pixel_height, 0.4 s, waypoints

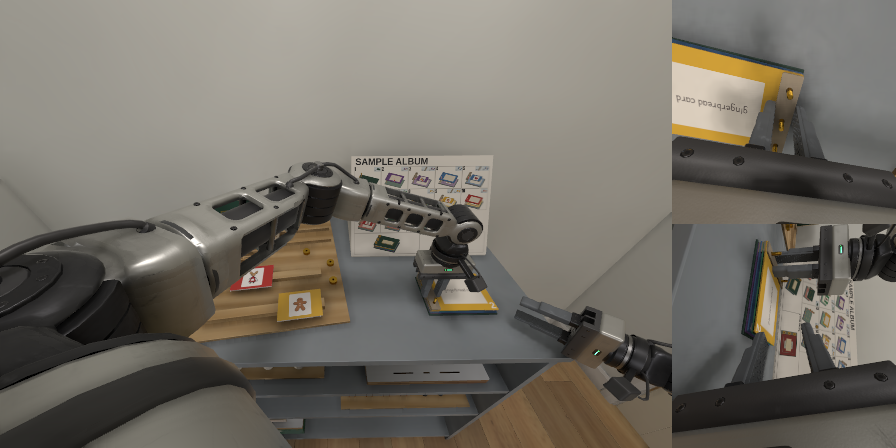R 404 435 270, -69 18 70, -24 -97 1, 40. L 237 469 342, 0 100 0, -100 0 -2, 22. Base. Camera 503, 0 60 80, 100 0 0

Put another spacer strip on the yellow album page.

R525309067500500500500 L430291033500501500510
